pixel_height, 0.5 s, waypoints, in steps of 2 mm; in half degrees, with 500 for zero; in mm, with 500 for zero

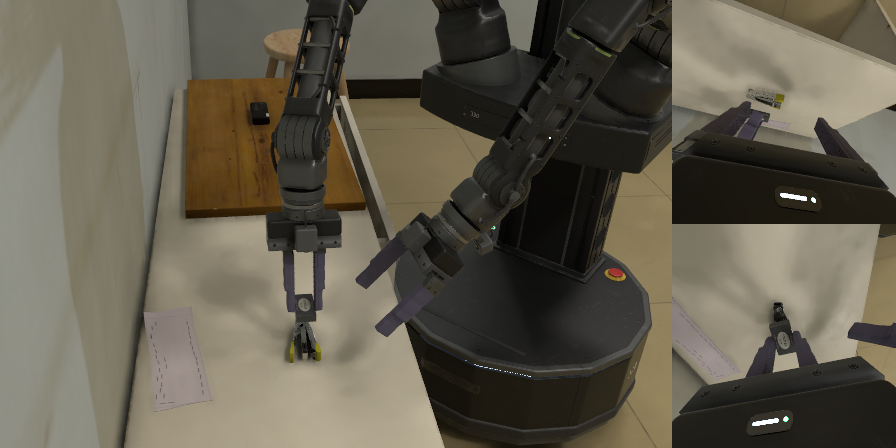R -23 731 977, 4 98 -21, 99 0 15, 31. L 86 704 944, -65 74 -14, 22 0 -98, 110. Camera 1259, 2 52 86, 100 -4 0

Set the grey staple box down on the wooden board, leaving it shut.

R287235264501500500497 L375301278
